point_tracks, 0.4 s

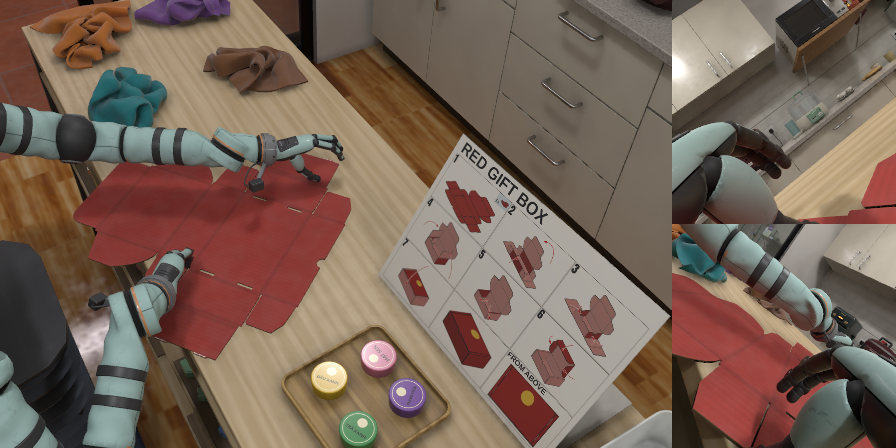R -281 96 1299, -5 30 95, 37 -88 30, 53, tips 14 7 104, 18 72 105, 4 72 105. L -17 -114 1482, 64 47 61, -71 66 25, 51, tips 13 -8 104, 18 -72 105, 4 -72 105. Base. Camera 1897, 0 -68 -74
0: (161.5, 260.6, 1.185)
1: (164.1, 297.3, 1.288)
2: (182.3, 259.6, 1.310)
3: (0.014, 0.007, 0.104)
4: (0.018, 0.072, 0.105)
5: (0.004, 0.072, 0.105)
10: (284.7, 132.8, 1.410)
11: (313.6, 177.6, 1.491)
12: (339.0, 153.2, 1.473)
13: (0.013, -0.008, 0.104)
14: (0.018, -0.072, 0.105)
15: (0.004, -0.072, 0.105)
base: (0.000, 0.000, 0.000)

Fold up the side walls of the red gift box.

0: (205.9, 266.9, 1.177)
1: (207.9, 302.4, 1.282)
2: (231.8, 267.3, 1.300)
3: (0.013, 0.006, 0.105)
4: (0.018, 0.072, 0.106)
10: (264.7, 111.2, 1.455)
11: (292.8, 156.9, 1.536)
12: (318.4, 132.5, 1.518)
13: (0.012, -0.006, 0.104)
